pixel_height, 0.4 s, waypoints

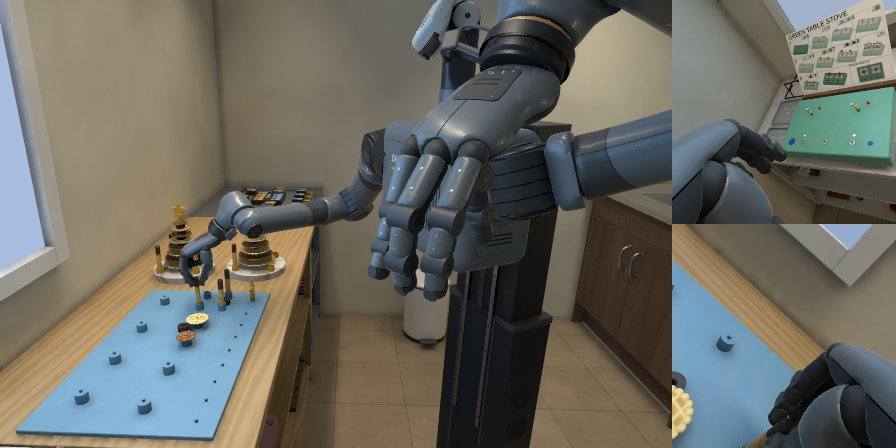R -361 502 1086, -4 100 -1, -99 -4 -9, 5, tips 17 36 123, 25 59 124, 6 55 125, -13 41 61. L 83 120 325, 0 100 0, 73 0 69, 96, tips 17 13 122, 29 -106 123, 6 -107 125, -18 -107 121. Base. Camera 596, 0 30 95, 100 -1 0

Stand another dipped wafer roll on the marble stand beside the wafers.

R192267120500501501495t501505498i500498499m500498499r500500500 L442245476 B500500500
